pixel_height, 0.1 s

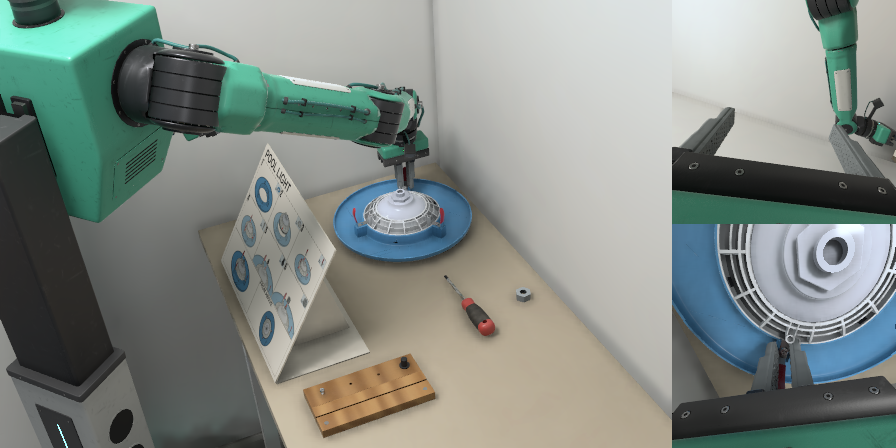R 43 1155 1771, 0 100 0, -95 0 -31, 13. L -298 796 1609, 95 -27 14, 27 96 2, 110. Base. Camera 1202, -6 58 81, 99 10 0

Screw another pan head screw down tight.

R404182048500511500494 L229091407 B500500500
